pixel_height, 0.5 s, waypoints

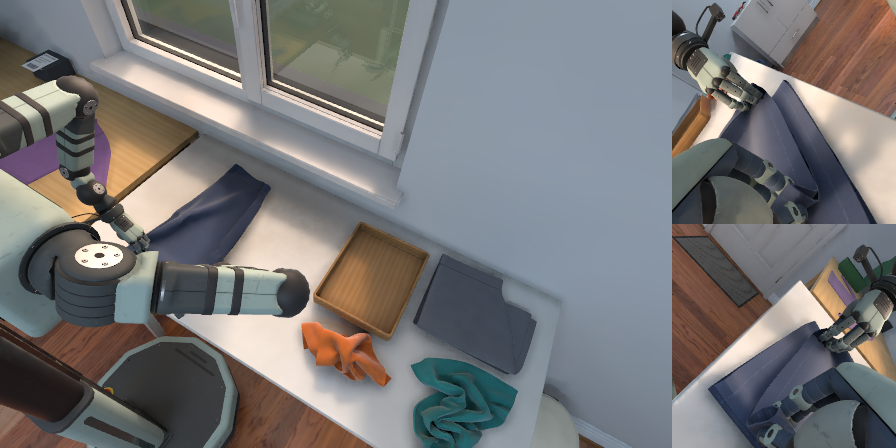R -350 995 488, -3 100 2, -81 -3 58, 0, tips 16 36 102, 19 45 106, 7 44 105, -11 40 102. L -520 997 624, 4 100 -2, -85 4 53, 0, tips 13 -37 103, 17 -47 106, 1 -46 105, -11 -42 103. Base. Camera 1028, 5 80 60, 100 -7 0

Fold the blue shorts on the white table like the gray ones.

R180290050500500500500t504533476i497473485m497489494r500499500 L133245048500502500500t506464475i499527485m504511494r500502499 B500500500
